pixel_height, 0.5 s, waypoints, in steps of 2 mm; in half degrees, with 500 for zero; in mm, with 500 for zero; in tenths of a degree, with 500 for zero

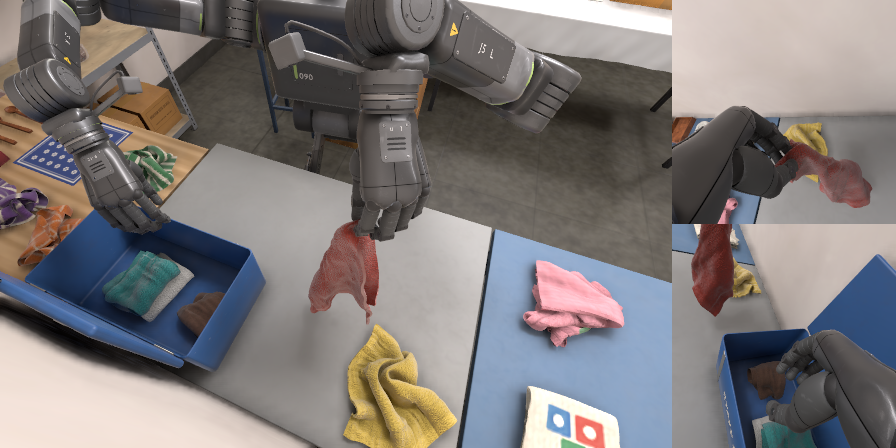R -325 463 334, 15 99 8, 45 0 -89, 34, tips 15 22 125, 21 71 125, 4 72 126, -12 72 122, -27 74 109. L 32 336 227, -14 99 3, -20 -5 98, 2, tips 19 -42 122, 21 -60 125, 3 -58 125, -12 -54 121, -28 -56 109. Base. Camera 1514, 0 84 54, 100 0 0

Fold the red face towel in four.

R159207526501502499501t500500500i500499500m500500500r500500500l500500500 L363212594500502501498t498488495i499511496m500504498r500500500 B500500500
